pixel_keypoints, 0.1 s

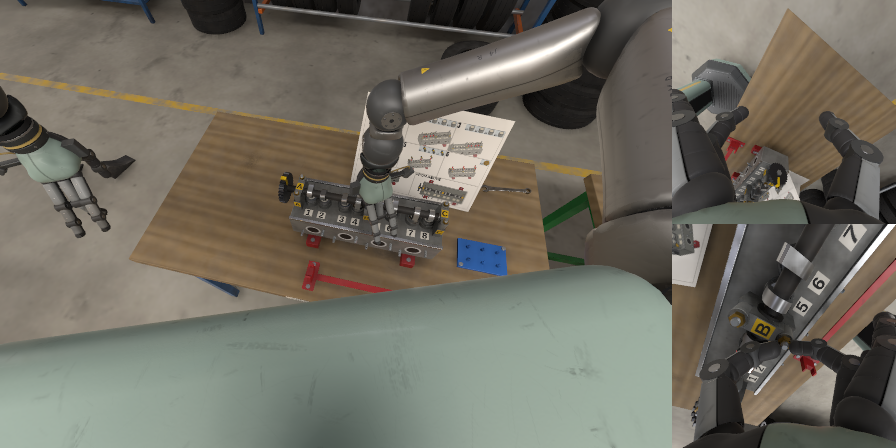R 86 -45 688, 0 44 90, 39 82 -41, 8, tips 0 -13 128, 23 96 134, 0 13 129, -23 97 134. L -505 -72 557, -1 44 90, -29 -86 42, 83, tips 0 52 145, 23 -102 130, 0 -49 146, -23 -102 129. Base. Camera 784, 0 -44 -90

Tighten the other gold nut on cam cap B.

R537433501530469498532478503t500502499i500500500m500497499r500500499 L211392500269419503264481498t500500500i500500500m500500500r500501501 B500500500
